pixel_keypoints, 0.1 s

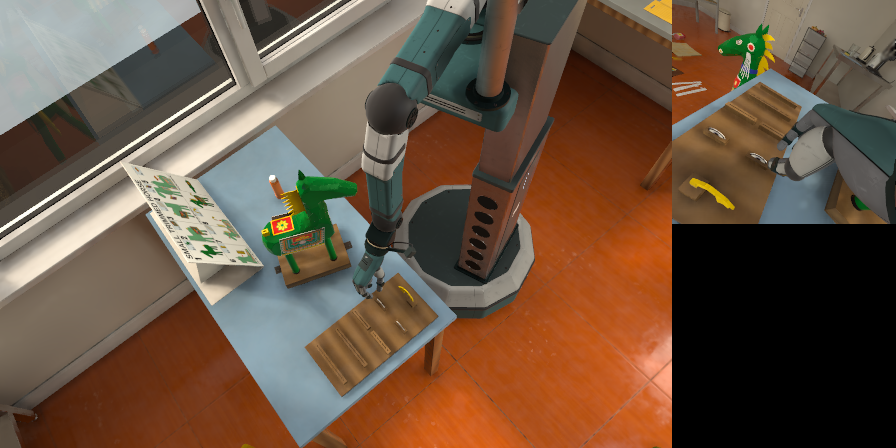R 105 184 1392, 29 62 73, -79 58 -18, 7, tips 15 31 124, 15 62 126, 7 44 74. Base. Camera 2108, -14 -46 -88

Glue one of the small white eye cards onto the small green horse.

R529571505546601504535612503t500500500i500501500m500500500
